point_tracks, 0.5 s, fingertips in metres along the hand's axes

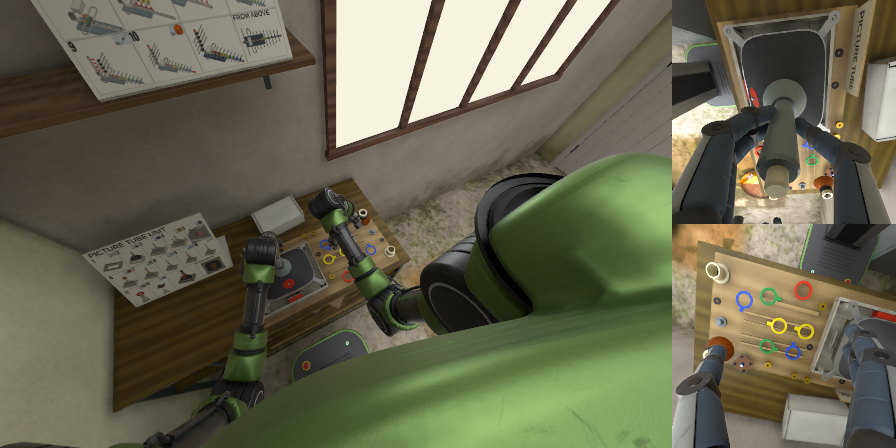R 39 33 863, 11 60 79, -69 62 -38, 126, tips 0 -75 146, 12 74 147, -12 74 147. L -214 131 815, 0 52 85, -27 -82 50, 17, tips 0 18 144, 12 -16 146, -12 -17 147. Base. Camera 1807, 0 -52 -85
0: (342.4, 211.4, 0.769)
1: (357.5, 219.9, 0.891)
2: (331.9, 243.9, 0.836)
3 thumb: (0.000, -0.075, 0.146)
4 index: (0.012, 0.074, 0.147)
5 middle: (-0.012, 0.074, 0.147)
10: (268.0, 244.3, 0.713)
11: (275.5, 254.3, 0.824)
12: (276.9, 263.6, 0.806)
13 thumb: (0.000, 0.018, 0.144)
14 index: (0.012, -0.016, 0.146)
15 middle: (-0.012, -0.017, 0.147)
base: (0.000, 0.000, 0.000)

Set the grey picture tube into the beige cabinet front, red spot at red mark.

0: (342.5, 211.5, 0.768)
1: (357.6, 220.0, 0.890)
2: (332.0, 244.0, 0.835)
10: (268.4, 244.8, 0.713)
11: (276.2, 256.4, 0.822)
12: (277.0, 261.9, 0.810)
13 thumb: (0.000, -0.011, 0.127)
14 index: (0.012, 0.008, 0.134)
15 middle: (-0.012, 0.010, 0.134)
